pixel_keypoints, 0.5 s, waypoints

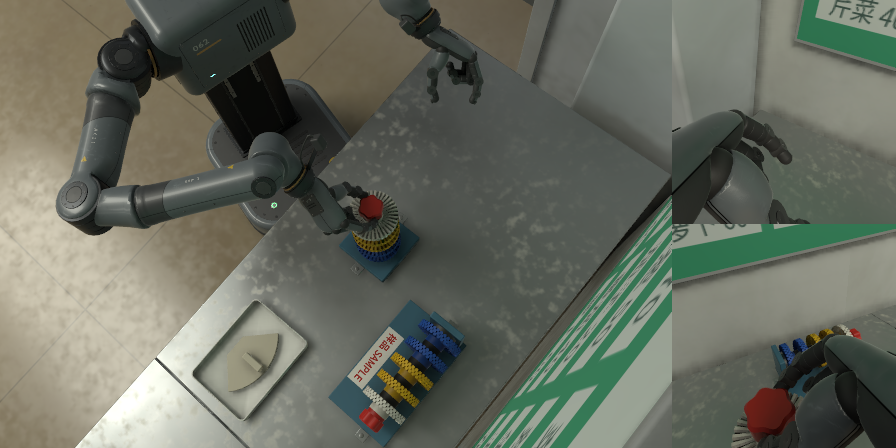R 56 -24 1344, 73 0 69, 21 95 -22, 26, tips 17 16 124, 26 72 125, 6 45 63, -14 42 56. L 231 -252 1375, 3 87 48, -100 2 2, 37, tips 17 -10 123, 27 -83 125, 6 -44 75, -13 -40 67. Base. Camera 1534, -12 -29 -95

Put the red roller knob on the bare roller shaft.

R482476501526467500530489502t500522496i498480495m500500500r500500500 L620216500604307500630307500t500500500i500500500m500500500r500499499 B500500500
